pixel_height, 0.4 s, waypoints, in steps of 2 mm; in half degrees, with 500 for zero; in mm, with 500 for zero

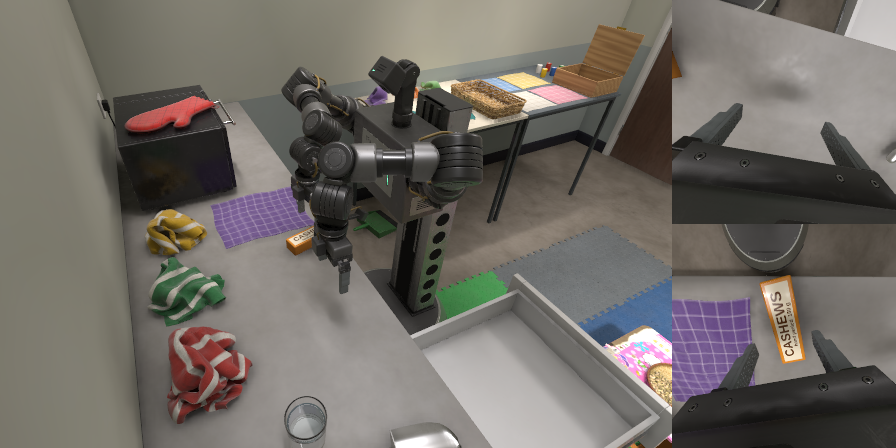R -78 727 947, 0 100 0, 63 0 -78, 75. L -6 684 671, 0 100 0, 43 0 -90, 110. Camera 1739, 0 63 78, 100 0 0

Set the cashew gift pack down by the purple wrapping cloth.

R311235467500500500500 L332270528
